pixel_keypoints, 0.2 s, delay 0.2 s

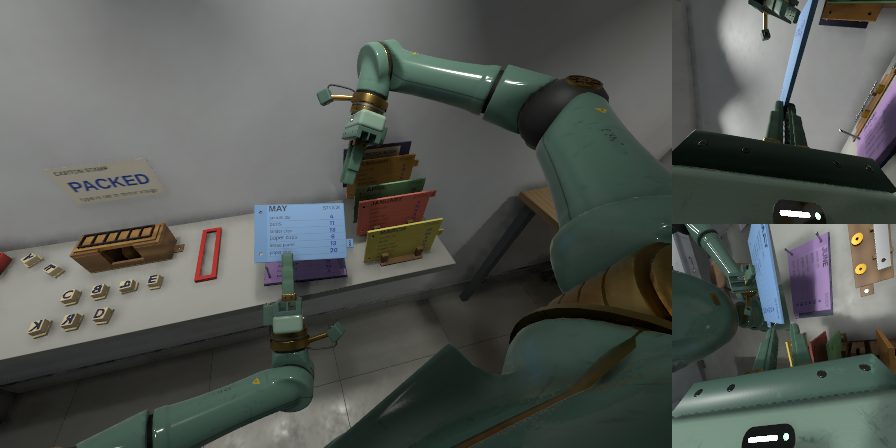R 24 -92 506, -27 94 22, -20 -28 94, 18. L -92 69 478, -7 -98 20, -13 21 97, 4. Base. Head -33 46. Camera 513, 0 -70 -72

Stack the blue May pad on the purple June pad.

R569337512549428588543417572 L451647485450555546450549563 B500500500
